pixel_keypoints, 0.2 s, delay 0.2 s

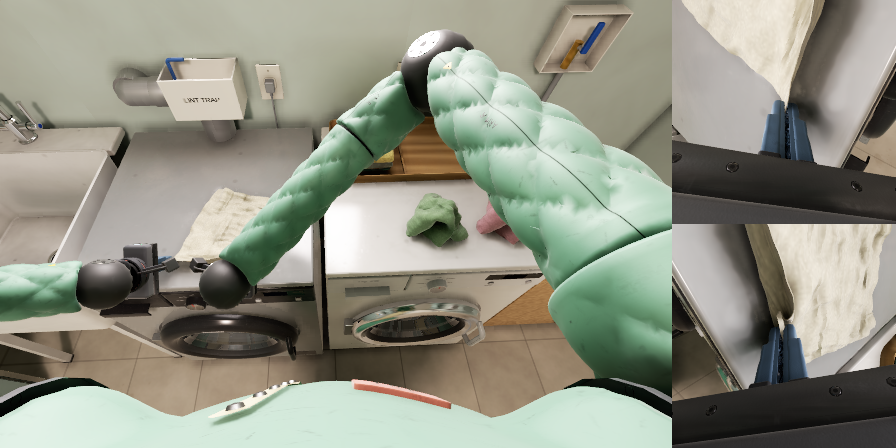R -198 92 775, -1 -7 100, 0 -100 -7, 2. L -414 91 773, 0 -8 100, 0 100 8, 2. Base. Head 0 56. Camera 722, 1 -55 -83

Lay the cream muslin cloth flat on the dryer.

R404572499418566500418544498 L299571500330559500330550500 B500500500
